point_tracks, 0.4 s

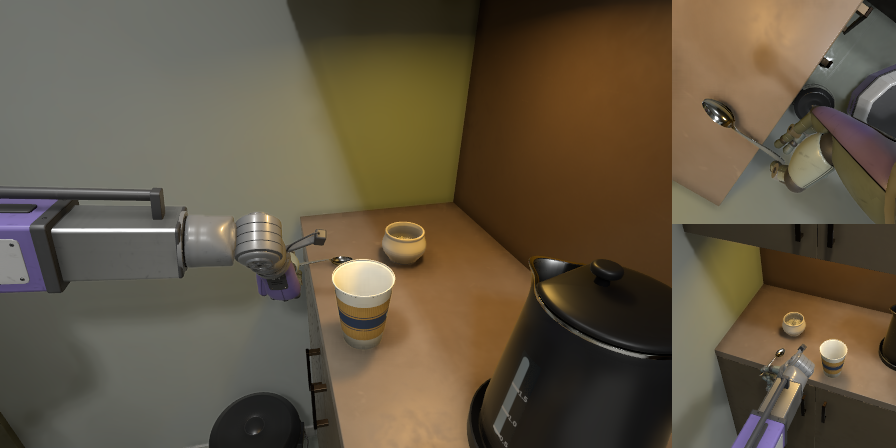R -87 89 753, 0 -21 98, 8 97 21, 18, tips 15 31 121, 24 64 123, 7 64 123, -8 31 78, -18 32 70. Camera 422, -2 -89 -46
0: (284.4, 289.2, 0.636)
1: (291.5, 257.7, 0.749)
2: (293.5, 275.3, 0.757)
3: (0.015, 0.031, 0.121)
4: (0.024, 0.064, 0.123)
5: (0.007, 0.064, 0.123)
6: (-0.008, 0.031, 0.078)
7: (-0.018, 0.032, 0.070)

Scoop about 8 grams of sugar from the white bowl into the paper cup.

0: (285.0, 287.9, 0.641)
1: (292.0, 257.0, 0.755)
2: (294.0, 274.5, 0.763)
4: (0.024, 0.063, 0.122)
6: (-0.008, 0.031, 0.077)
